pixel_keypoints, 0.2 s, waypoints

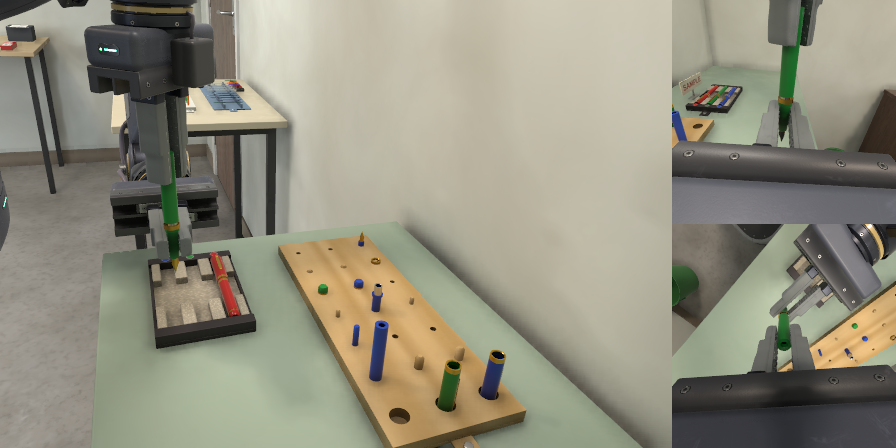R -155 -53 463, -6 90 43, 31 -39 87, 13. L -158 19 494, 35 42 -83, -93 10 -34, 10. Base. Camera 374, 6 -90 -43

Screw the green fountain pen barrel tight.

R319204499316417511346409488 L329458500327529504348526497 B500500500
